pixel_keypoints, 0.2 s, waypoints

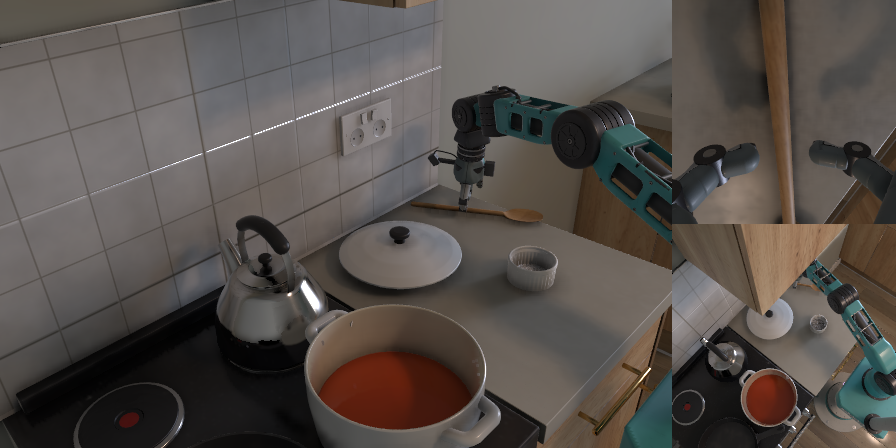R 297 -44 1386, 3 83 55, 34 -53 78, 28, tips 0 -22 108, 19 83 111, 0 21 109, -19 85 110. Camera 693, -5 -86 -50

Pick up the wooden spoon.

R632408508626485507628472504t500500500i500503497m500500500r500502499
